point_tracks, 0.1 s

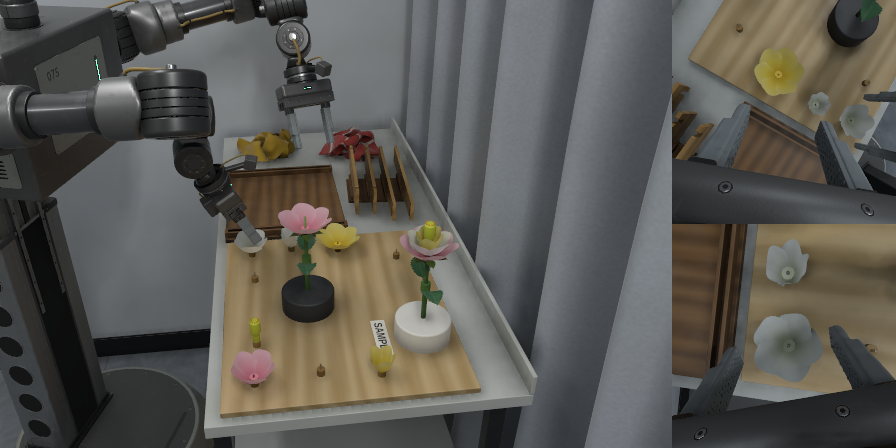R -185 6 1327, 42 66 62, 42 46 -78, 82. L -46 -176 1336, 20 98 10, -90 22 -36, 62. Camera 766, -1 -86 -51
0: (216.3, 185.9, 1.253)
1: (239.4, 215.1, 1.367)
2: (254.8, 237.7, 1.287)
10: (301.5, 82.6, 1.324)
11: (295.0, 142.7, 1.321)
12: (330.6, 136.1, 1.351)

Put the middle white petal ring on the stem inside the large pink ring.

0: (217.3, 194.0, 1.262)
1: (240.6, 222.8, 1.374)
2: (255.1, 244.6, 1.299)
10: (301.7, 82.6, 1.325)
11: (295.1, 142.7, 1.322)
12: (330.8, 136.1, 1.351)
